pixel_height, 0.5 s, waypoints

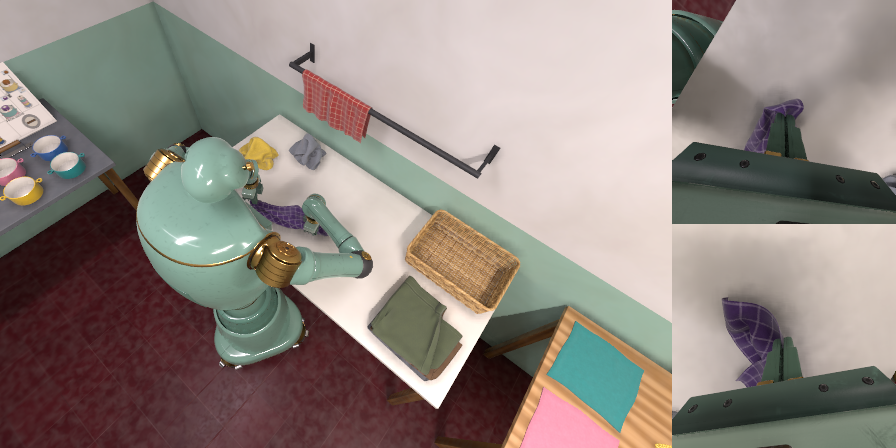R -18 1231 695, 2 100 4, -41 4 -91, 2. L -286 1207 827, -1 100 -1, 15 1 99, 2. Base. Camera 1288, 5 86 51, 100 -6 0

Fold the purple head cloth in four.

R313233049496501501499 L253201077500499500498 B500500500
